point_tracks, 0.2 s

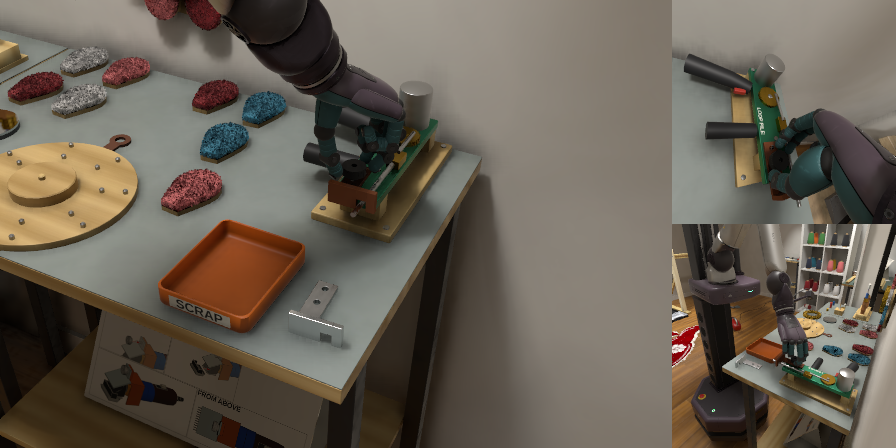R 20 -69 826, -4 80 60, 87 -27 41, 29, tips 15 25 124, 24 68 125, 6 69 125, -10 40 65, -22 39 59. Base. Camera 519, 4 -80 -60
0: (359.2, 60.2, 0.753)
1: (333.5, 165.9, 0.816)
2: (371.6, 155.4, 0.836)
3: (0.015, 0.025, 0.124)
4: (0.024, 0.068, 0.125)
5: (0.006, 0.069, 0.125)
6: (-0.010, 0.040, 0.065)
7: (-0.022, 0.039, 0.059)
base: (0.000, 0.000, 0.000)

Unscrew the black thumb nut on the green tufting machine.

0: (360.8, 57.8, 0.752)
1: (333.4, 162.0, 0.817)
2: (374.7, 155.3, 0.832)
4: (0.024, 0.069, 0.125)
6: (-0.010, 0.041, 0.066)
7: (-0.021, 0.039, 0.060)
